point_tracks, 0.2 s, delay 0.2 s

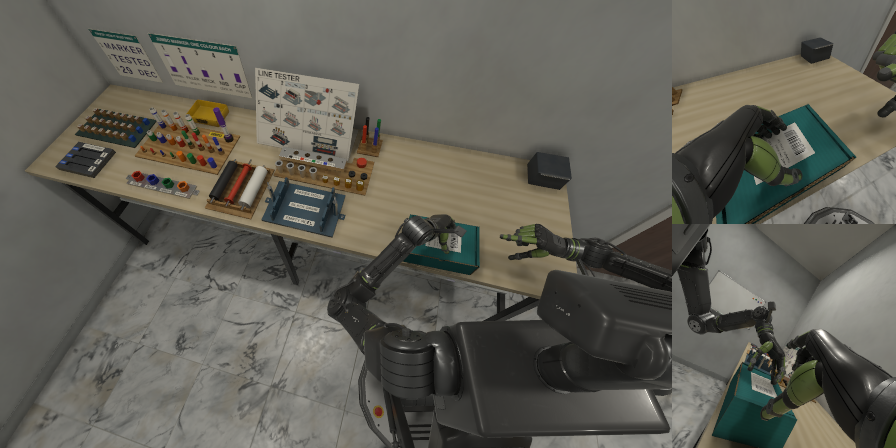R 510 69 885, -80 16 58, -56 -57 -60, 72, tips 15 -12 123, 15 105 124, 7 44 74, -10 41 66, -21 39 59. L 365 50 967, 50 59 63, -36 81 -47, 68, tips 15 -5 125, 21 -88 126, 4 -88 126, -13 -89 122, -28 -90 109. Base. Camera 1783, -2 -49 -87
0: (557.5, 241.2, 0.815)
1: (510.7, 254.2, 0.912)
2: (504.2, 237.9, 0.857)
3: (0.015, -0.012, 0.123)
4: (0.015, 0.105, 0.124)
5: (0.007, 0.044, 0.074)
6: (-0.010, 0.041, 0.066)
7: (-0.021, 0.039, 0.059)
10: (437.7, 215.9, 0.891)
11: (445.5, 250.0, 0.946)
12: (450.6, 227.4, 0.987)
13: (0.015, -0.005, 0.125)
14: (0.021, -0.088, 0.126)
15: (0.004, -0.088, 0.126)
16: (-0.013, -0.089, 0.122)
17: (-0.028, -0.090, 0.109)
base: (0.000, 0.000, 0.000)

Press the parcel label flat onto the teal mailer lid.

0: (557.6, 241.2, 0.815)
1: (510.8, 254.2, 0.913)
2: (504.3, 237.9, 0.857)
3: (0.015, -0.013, 0.123)
4: (0.015, 0.106, 0.124)
6: (-0.010, 0.041, 0.065)
10: (424.1, 215.2, 0.904)
11: (432.6, 248.9, 0.960)
12: (438.1, 226.7, 1.001)
15: (0.004, -0.089, 0.126)
16: (-0.013, -0.088, 0.122)
17: (-0.028, -0.091, 0.109)
